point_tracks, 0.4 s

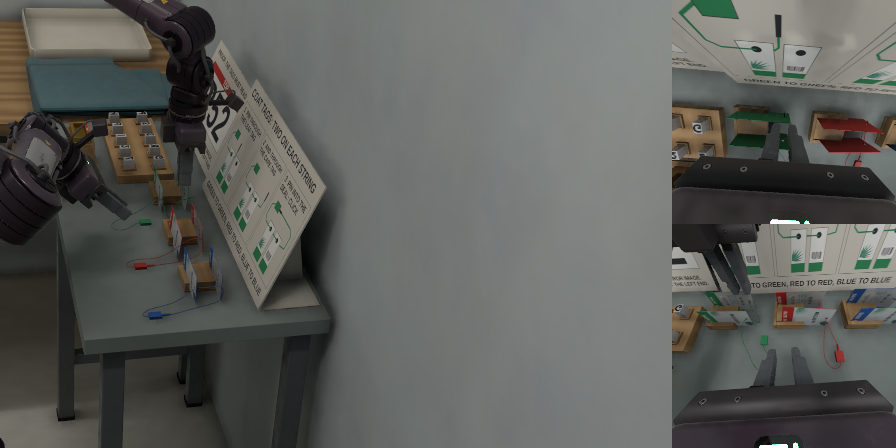R -374 -28 1948, 56 54 63, 39 50 -77, 21. L -278 -87 2048, -12 86 49, 30 50 -81, 11. Base. Camera 1050, 12 -86 -50
0: (71.3, 167.6, 1.872)
1: (117.1, 201.2, 1.963)
2: (122.8, 212.8, 1.932)
10: (186.6, 115.8, 1.989)
11: (184.8, 179.5, 2.035)
12: (181.5, 171.5, 2.060)
base: (0.000, 0.000, 0.000)

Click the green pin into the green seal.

0: (67.5, 159.1, 1.907)
1: (114.5, 193.7, 1.995)
2: (118.5, 205.1, 1.962)
10: (199.6, 121.0, 2.001)
11: (197.5, 184.2, 2.048)
12: (194.1, 176.2, 2.073)
